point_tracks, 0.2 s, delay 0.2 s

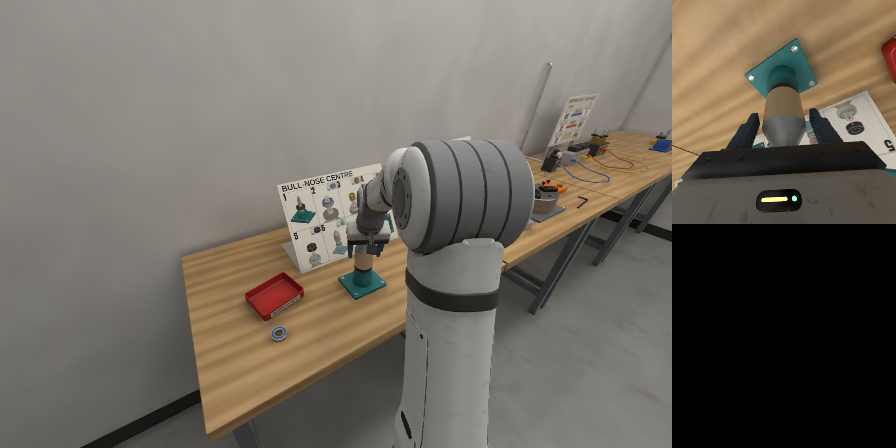R 83 85 782, -2 64 77, -100 3 -5, 72. Camera 609, 0 -85 -53
0: (367.9, 226.1, 0.690)
1: (378.6, 251.1, 0.785)
2: (347.7, 252.2, 0.780)

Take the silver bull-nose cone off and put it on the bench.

0: (367.7, 227.8, 0.695)
1: (378.4, 252.3, 0.790)
2: (347.6, 253.5, 0.785)
